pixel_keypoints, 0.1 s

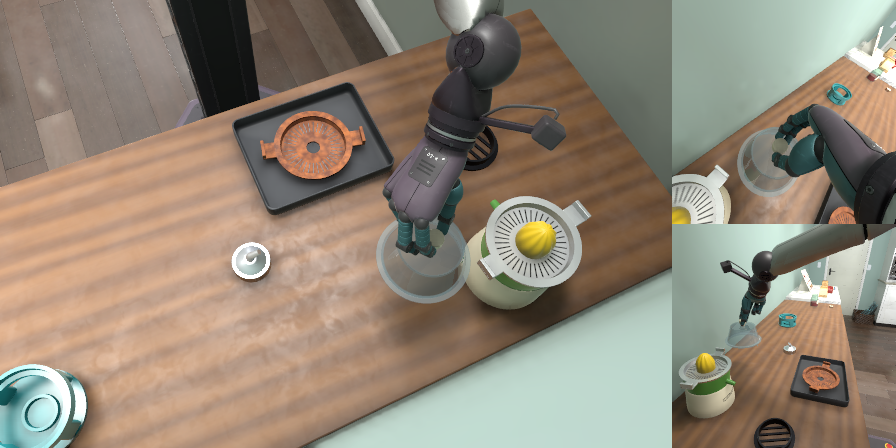R 125 17 666, 19 56 80, -69 66 -30, 19, tips 15 28 124, 24 62 126, 7 62 125, -10 42 56, -22 42 51. Camera 847, 5 -38 -92

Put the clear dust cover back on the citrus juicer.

R650390431651477441641497446t501512497i499492498m500494498r500500500l501499500
